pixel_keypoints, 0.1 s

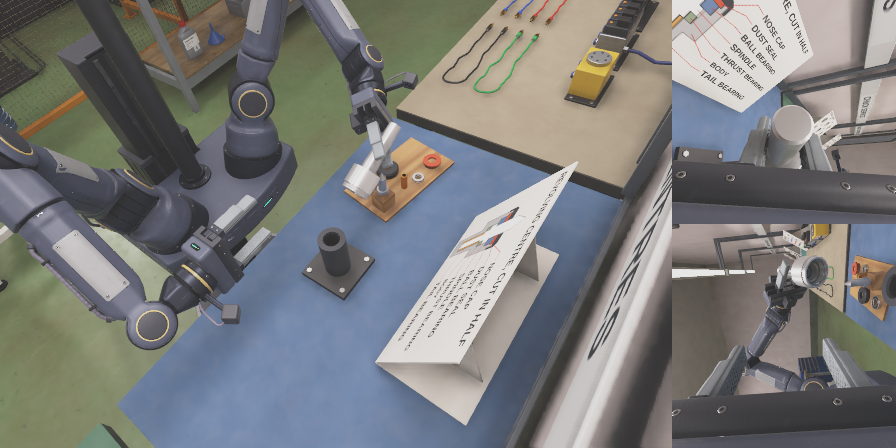R -135 -7 709, 60 -69 40, 14 59 80, 80. L 88 -126 794, 15 91 -38, -46 -28 -84, 28. Base. Camera 832, -14 -59 -79

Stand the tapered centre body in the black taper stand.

R367571500410465500427518500 L511333496518397488523413476 B500500500
